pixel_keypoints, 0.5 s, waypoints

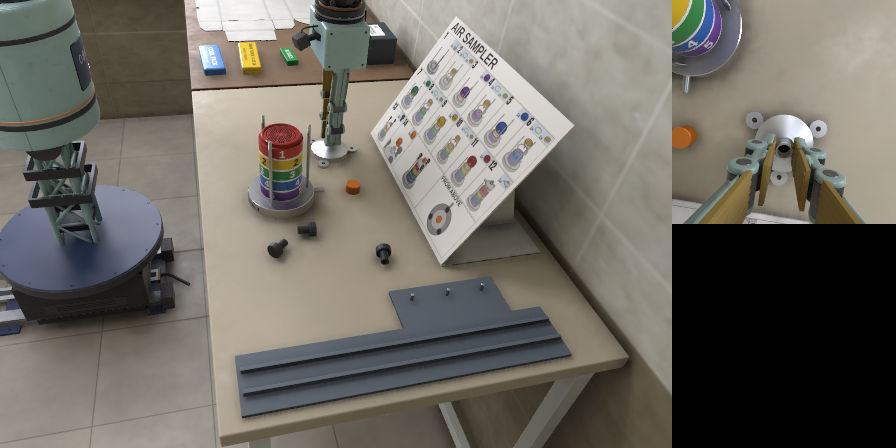R -10 -193 1088, -7 74 67, -28 -65 70, 21. Base. Camera 632, 7 -75 -66

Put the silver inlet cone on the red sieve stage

R489181367488285380484274375 B500500500
